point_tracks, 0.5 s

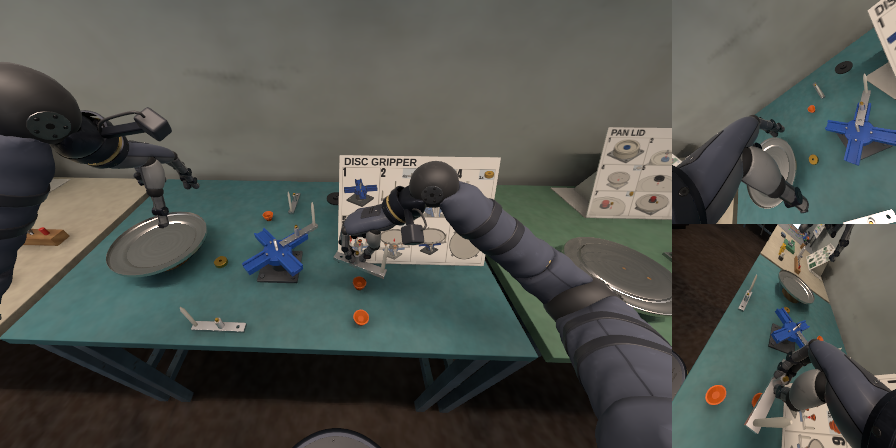R 48 70 514, -2 75 66, -95 -22 23, 5, tips 15 37 124, 24 57 126, 6 56 125, -10 43 56, -22 41 51. L -299 -45 443, 0 74 67, 5 67 -74, 96, tips 15 12 123, 23 -106 124, 6 -106 125, -10 -40 66, -21 -39 60. Base. Head -3 42. Camera 547, 0 -74 -67
0: (361.9, 212.3, 0.435)
1: (362.5, 256.5, 0.511)
2: (351.4, 253.7, 0.517)
3: (0.015, 0.037, 0.124)
4: (0.024, 0.057, 0.126)
5: (0.006, 0.056, 0.125)
6: (-0.010, 0.043, 0.056)
7: (-0.022, 0.041, 0.051)
10: (141.9, 136.9, 0.362)
11: (161.8, 219.6, 0.400)
12: (189.6, 182.7, 0.486)
13: (0.015, 0.012, 0.123)
14: (0.023, -0.106, 0.124)
15: (0.006, -0.106, 0.125)
16: (-0.010, -0.040, 0.066)
17: (-0.021, -0.039, 0.060)
base: (0.000, 0.000, 0.000)
head: (-0.049, 0.738)

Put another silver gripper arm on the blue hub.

0: (300.6, 203.8, 0.452)
1: (308.0, 248.0, 0.527)
2: (301.1, 244.3, 0.535)
3: (0.016, 0.047, 0.120)
4: (0.023, 0.051, 0.123)
5: (0.006, 0.052, 0.123)
6: (-0.010, 0.042, 0.056)
7: (-0.021, 0.041, 0.051)
10: (141.6, 136.9, 0.362)
11: (161.6, 219.7, 0.400)
12: (189.4, 182.8, 0.486)
